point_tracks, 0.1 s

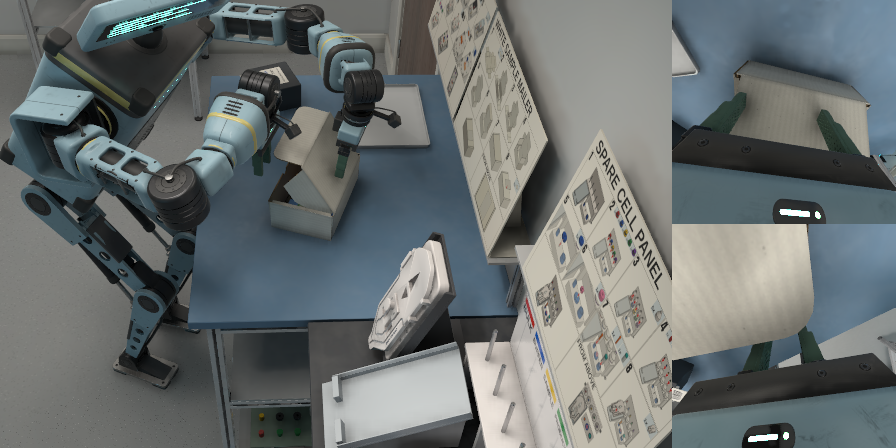R -166 -135 1763, -4 69 72, -30 68 -67, 36. L 25 -154 1811, -16 66 73, -29 68 -67, 100. Base. Camera 1318, 3 -70 -72
0: (259.5, 121.3, 1.676)
1: (265.7, 155.3, 1.782)
2: (256.7, 171.0, 1.745)
10: (355.1, 117.1, 1.723)
11: (338.2, 173.0, 1.771)
12: (352.8, 140.7, 1.851)
base: (0.000, 0.000, 0.000)

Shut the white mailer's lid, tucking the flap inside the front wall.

0: (273.4, 111.7, 1.707)
1: (278.8, 145.7, 1.812)
2: (270.2, 160.9, 1.775)
10: (355.1, 117.1, 1.723)
11: (338.2, 173.0, 1.771)
12: (352.8, 140.7, 1.852)
